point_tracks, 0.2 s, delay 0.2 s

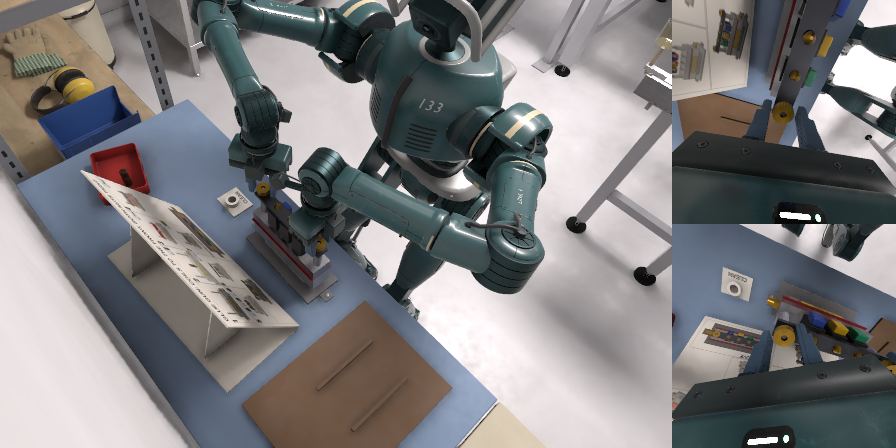R -149 -74 1004, -8 56 83, 97 24 -7, 34. L -33 36 941, -6 56 83, 67 -59 45, 34. Base. Camera 984, 6 -55 -83
0: (259.0, 146.4, 0.905)
1: (249.4, 183.5, 1.006)
2: (274.8, 189.8, 1.002)
10: (319.8, 204.6, 0.842)
11: (327.4, 233.2, 0.953)
12: (307.8, 250.3, 0.929)
base: (0.000, 0.000, 0.000)

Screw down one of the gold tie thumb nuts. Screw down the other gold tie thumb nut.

0: (259.1, 146.4, 0.906)
1: (251.1, 192.9, 0.994)
2: (273.6, 181.0, 1.015)
10: (319.8, 205.1, 0.842)
11: (315.6, 230.1, 0.956)
12: (319.7, 254.1, 0.926)
